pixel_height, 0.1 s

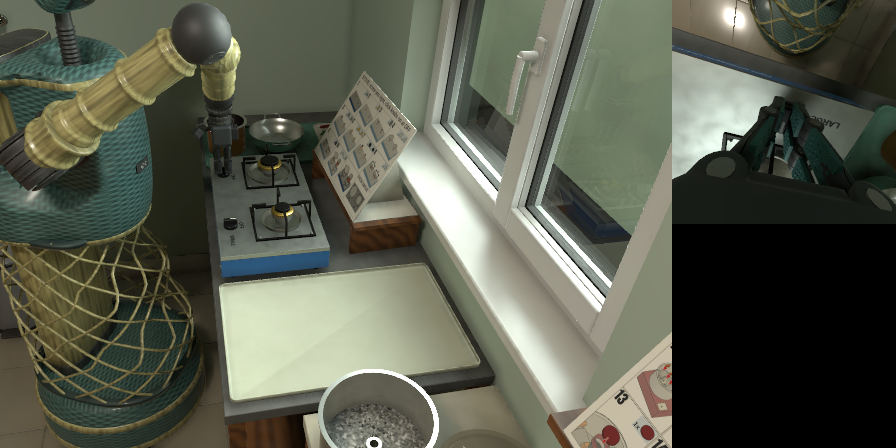R -292 881 1546, 0 100 0, -22 -1 97, 11. Base. Camera 1006, 3 57 82, 100 -5 0

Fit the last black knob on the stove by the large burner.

R222166121500500500489
